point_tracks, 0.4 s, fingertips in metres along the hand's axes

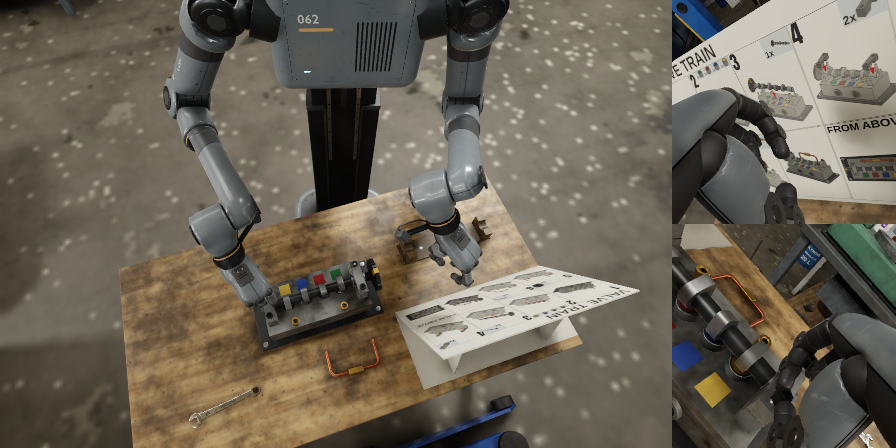R -168 163 903, 2 46 89, 56 73 -39, 2, tips 17 32 107, 25 56 109, 6 45 64, -13 42 57. L 247 101 865, 1 46 89, -76 -57 30, 11, tips 17 -27 108, 26 -65 109, 6 -44 75, -13 -40 67. Base. Camera 1819, 0 -43 -90
0: (251.5, 275.8, 0.797)
1: (259.9, 289.9, 0.908)
2: (264.6, 297.5, 0.899)
3 thumb: (0.017, 0.032, 0.107)
4 index: (0.025, 0.056, 0.109)
5 middle: (0.006, 0.045, 0.064)
6 ring: (-0.013, 0.042, 0.057)
10: (462.3, 246.7, 0.758)
11: (441.3, 264.4, 0.870)
12: (453.1, 272.9, 0.860)
13 thumb: (0.017, -0.027, 0.108)
14 index: (0.026, -0.065, 0.109)
15 middle: (0.006, -0.044, 0.075)
16 ring: (-0.013, -0.040, 0.067)
base: (0.000, 0.000, 0.000)

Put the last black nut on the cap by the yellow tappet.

0: (251.7, 276.2, 0.799)
1: (259.9, 289.8, 0.910)
2: (265.0, 298.1, 0.901)
3 thumb: (0.017, 0.030, 0.107)
4 index: (0.025, 0.057, 0.109)
6 ring: (-0.013, 0.041, 0.058)
10: (462.1, 246.8, 0.758)
11: (441.1, 264.4, 0.870)
12: (453.1, 273.0, 0.860)
13 thumb: (0.018, -0.026, 0.108)
15 middle: (0.006, -0.043, 0.074)
